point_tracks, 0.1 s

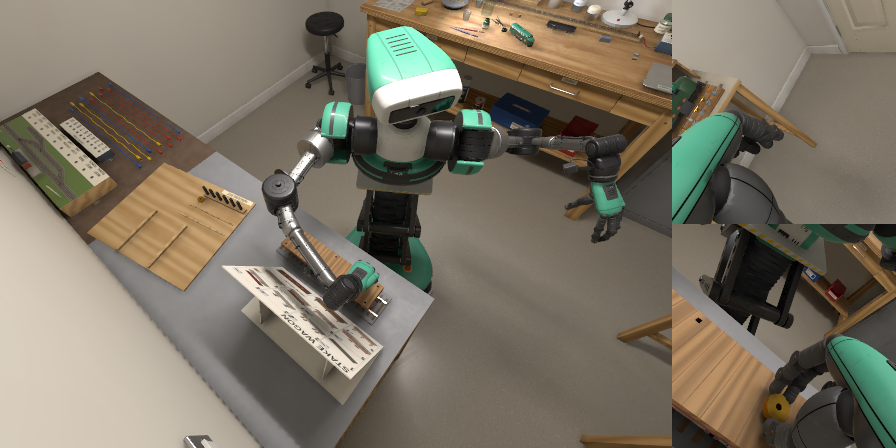R 68 175 943, 9 50 86, 54 -75 38, 21, tips 15 28 124, 24 64 126, 7 64 126, -10 40 66, -22 39 59. L 712 -5 910, 5 54 84, -28 -80 53, 96, tips 15 12 123, 21 -106 124, 4 -106 125, -13 -107 122, -28 -104 102. Base. Camera 1826, -5 -55 -84
0: (356.6, 265.8, 0.840)
1: (354.2, 286.9, 0.935)
2: (361.2, 275.8, 0.951)
3: (0.015, 0.028, 0.124)
4: (0.024, 0.064, 0.126)
5: (0.007, 0.064, 0.126)
6: (-0.010, 0.040, 0.066)
7: (-0.022, 0.039, 0.059)
10: (609.8, 195.9, 0.809)
11: (568.1, 205.9, 0.941)
12: (596.0, 237.9, 0.879)
13: (0.015, 0.012, 0.123)
14: (0.021, -0.106, 0.124)
15: (0.004, -0.106, 0.125)
16: (-0.013, -0.107, 0.122)
17: (-0.028, -0.104, 0.102)
base: (0.000, 0.000, 0.000)

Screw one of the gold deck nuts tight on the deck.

0: (356.4, 265.4, 0.841)
1: (355.0, 284.1, 0.940)
2: (360.2, 278.4, 0.948)
3: (0.016, 0.041, 0.120)
4: (0.023, 0.058, 0.123)
5: (0.006, 0.058, 0.123)
6: (-0.010, 0.040, 0.063)
7: (-0.021, 0.039, 0.057)
10: (609.7, 195.8, 0.809)
11: (568.0, 205.9, 0.941)
12: (595.9, 237.9, 0.879)
